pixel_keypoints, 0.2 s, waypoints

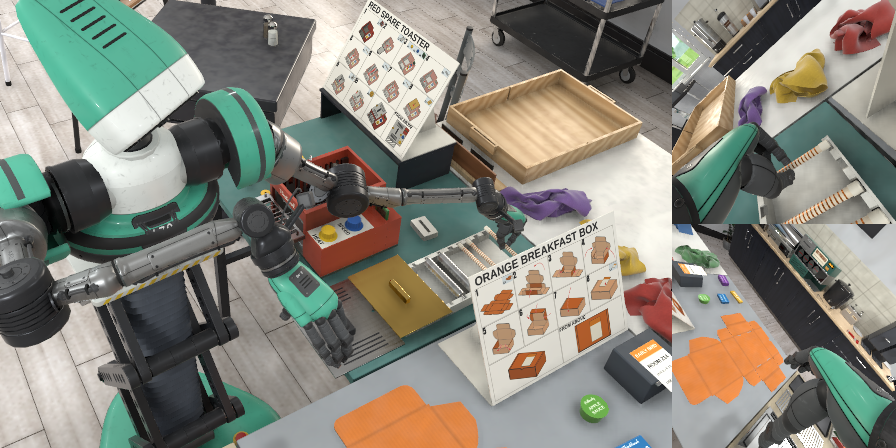R -32 168 1126, -4 73 68, 82 42 -40, 96, tips 15 -12 123, 21 106 124, 4 106 125, -13 107 122, -28 104 102. L 432 50 1836, -5 74 68, -85 33 -42, 0, tips 15 -36 124, 16 -56 126, 7 -44 65, -10 -41 57, -21 -41 52. Base. Camera 1320, 4 -73 -68

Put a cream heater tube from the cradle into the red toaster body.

R481580500 L681459487667516488672512488t501490497i502511496m500499498r499497498l500500499 B500500500
